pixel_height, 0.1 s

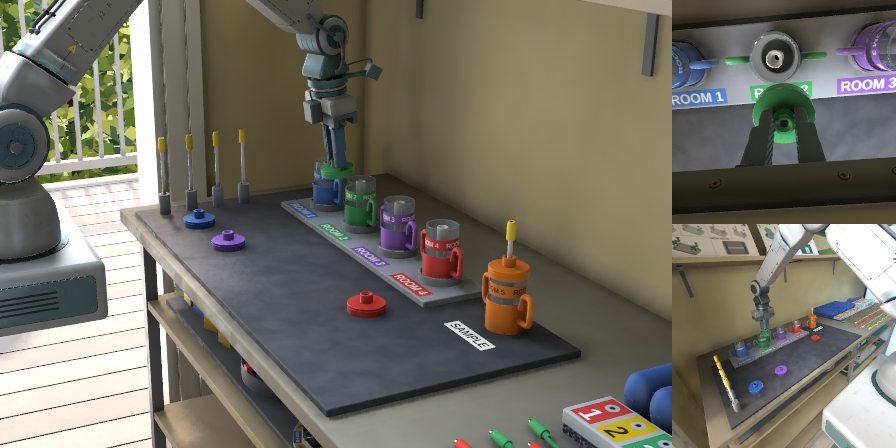R 3 493 1789, 11 99 5, 44 -1 -90, 18. Base. Camera 656, 0 33 95, 100 0 0

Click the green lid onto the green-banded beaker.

R351148176501500498494 B500500500
